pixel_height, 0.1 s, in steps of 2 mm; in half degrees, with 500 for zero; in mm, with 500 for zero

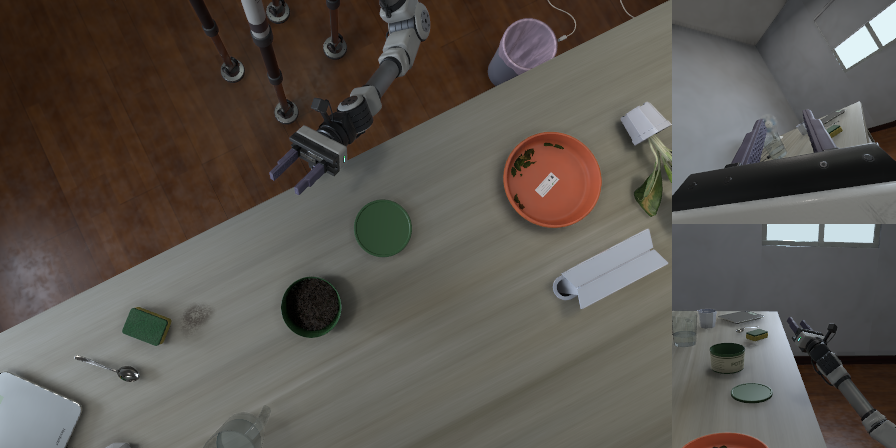R -93 840 161, -60 -37 -71, -80 31 51, 52. Camera 1750, 0 100 9, 100 0 0

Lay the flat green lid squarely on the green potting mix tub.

R299189450497487513500
